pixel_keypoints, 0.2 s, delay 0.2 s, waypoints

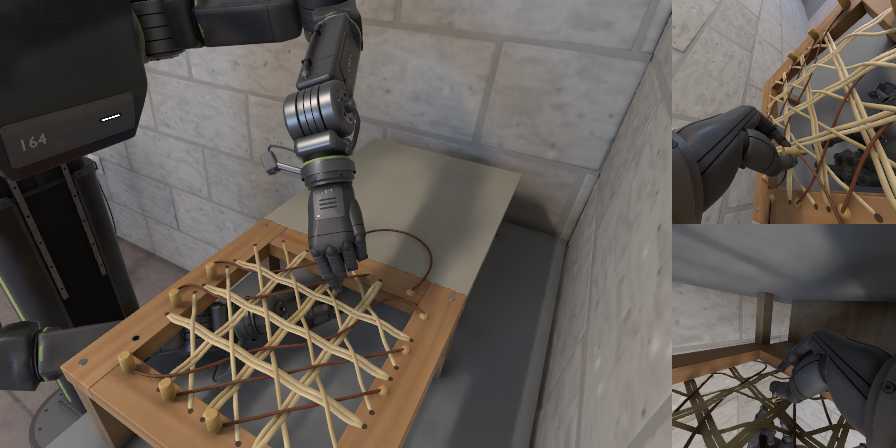R -6 114 546, 68 -33 -66, 71 8 70, 7, tips 12 25 104, 13 53 105, 5 36 62, -8 34 55, -18 33 50. L 2 67 506, 22 81 54, 4 -56 83, 3, tips 13 -28 104, 13 -49 105, 6 -38 52, -9 -35 47, -18 -35 43. Base. Camera 1261, 3 -83 -56

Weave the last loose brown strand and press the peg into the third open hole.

R443647500t500501500i500499500m501500500r500500499l500500500 L486457499507572495507587503t501491497i501508497m500500500r501501501l500500500 B500500500
